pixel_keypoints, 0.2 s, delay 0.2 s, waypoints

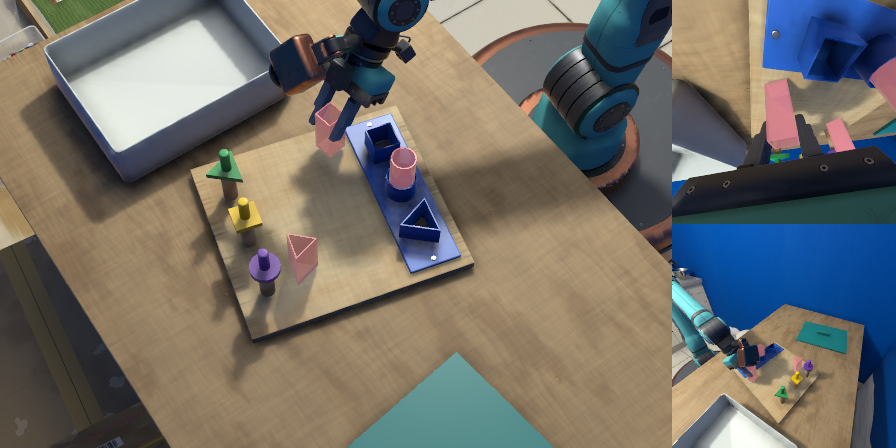R -13 -147 1559, -40 75 53, 71 62 -35, 32. Camera 1373, 0 -49 -87

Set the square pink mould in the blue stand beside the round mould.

R552227466502305472520338471
